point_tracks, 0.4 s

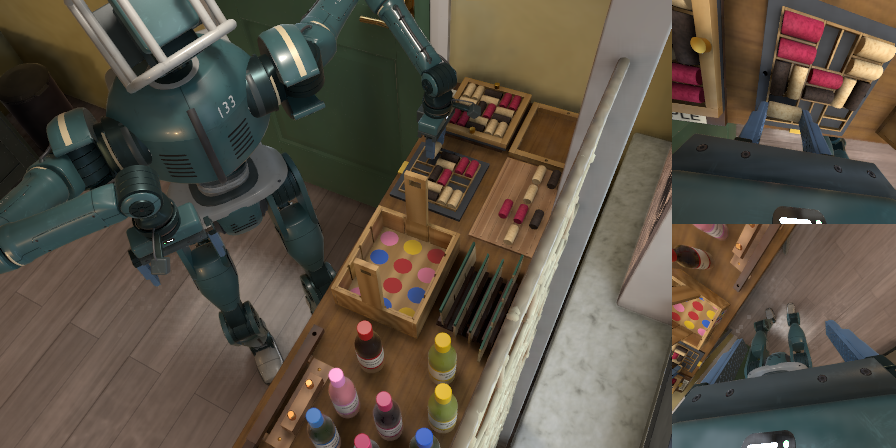R -257 68 1050, 13 55 82, -90 42 -13, 110. L 244 -191 1495, 9 59 80, -50 72 -48, 44. Base. Camera 1221, -13 -55 -82
0: (160.6, 224.3, 0.951)
1: (221.1, 246.5, 1.059)
2: (150.9, 278.4, 1.042)
10: (436.3, 109.1, 1.400)
11: (428.5, 154.1, 1.480)
12: (439.5, 136.9, 1.511)
base: (0.000, 0.000, 0.000)

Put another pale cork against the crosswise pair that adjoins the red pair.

10: (436.4, 113.8, 1.411)
11: (429.1, 157.4, 1.493)
12: (439.0, 141.8, 1.521)
